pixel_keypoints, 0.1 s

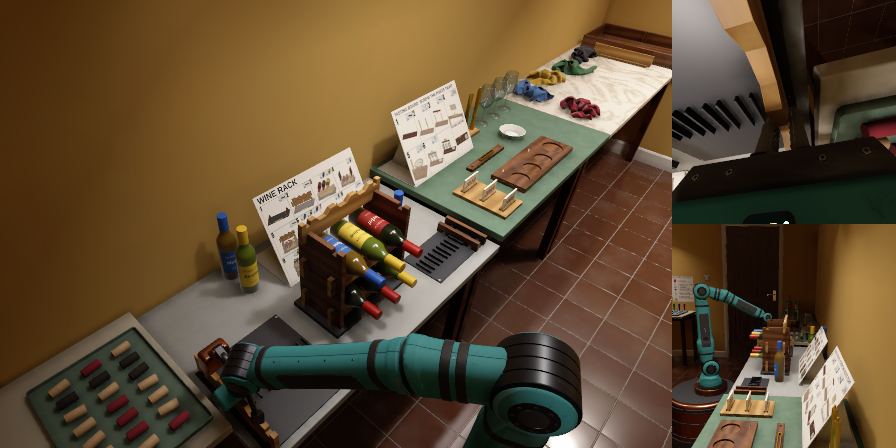R -242 420 1137, -26 57 78, -69 46 -56, 14. Base. Camera 1085, 1 -77 -64

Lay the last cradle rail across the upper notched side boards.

R404736501403755497396763504 B500500500
